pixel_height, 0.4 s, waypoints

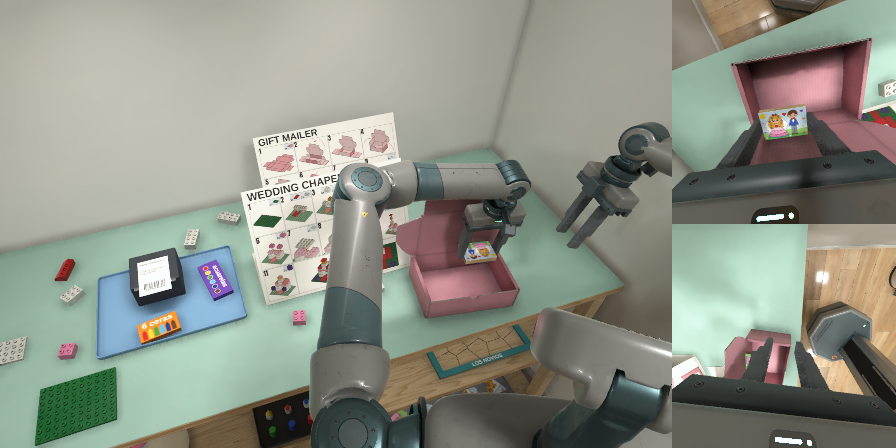R 531 774 751, -26 97 -4, 16 0 -99, 41. L 354 879 800, -2 99 14, -99 0 -14, 81. Base. Camera 987, -1 70 72, 100 1 0

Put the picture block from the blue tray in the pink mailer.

R568234212500500500500 L472264053500499500486 B500500500
